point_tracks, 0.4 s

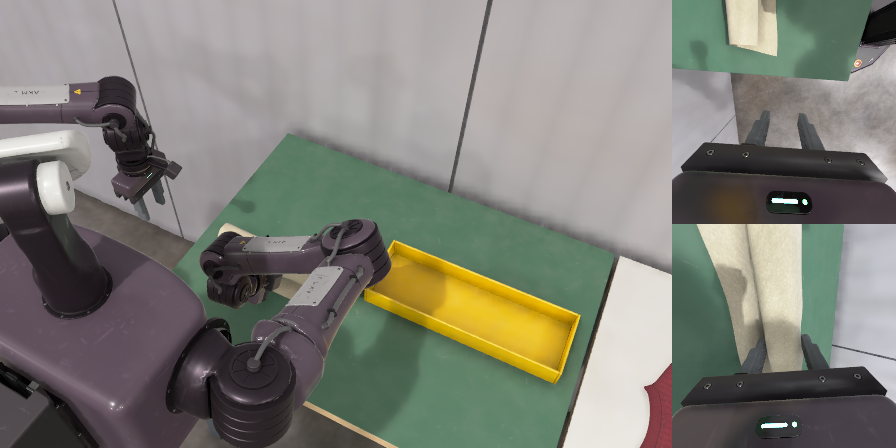R -122 89 1384, 38 -15 91, 29 -92 -28, 49. L -385 -36 1325, 0 64 77, -48 68 -56, 40. Base. Camera 1162, 0 -64 -77
0: (251.7, 276.2, 1.275)
1: (274.9, 277.7, 1.394)
2: (283.4, 249.3, 1.375)
10: (137.0, 165.2, 1.232)
11: (141.6, 215.3, 1.308)
12: (160.0, 196.3, 1.342)
base: (0.000, 0.000, 0.000)

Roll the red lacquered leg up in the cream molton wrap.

0: (263.5, 243.8, 1.266)
1: (268.5, 281.2, 1.365)
2: (289.5, 242.2, 1.388)
10: (136.7, 165.2, 1.232)
11: (141.4, 215.4, 1.308)
12: (159.8, 196.4, 1.341)
